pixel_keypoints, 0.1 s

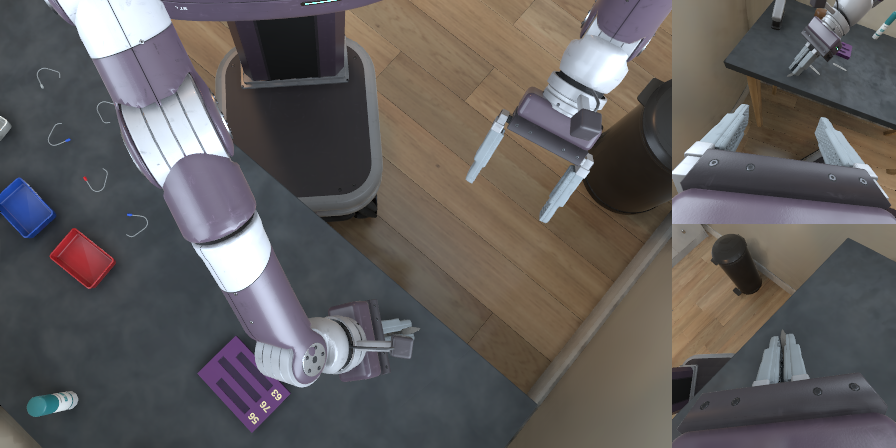R 90 152 850, 63 4 78, 18 96 -19, 9. L 223 -42 772, -39 78 49, -87 -49 9, 94. Camera 882, 0 -20 -98

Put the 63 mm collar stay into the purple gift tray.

R511674500561645500565675500 L726327500633417500712481500
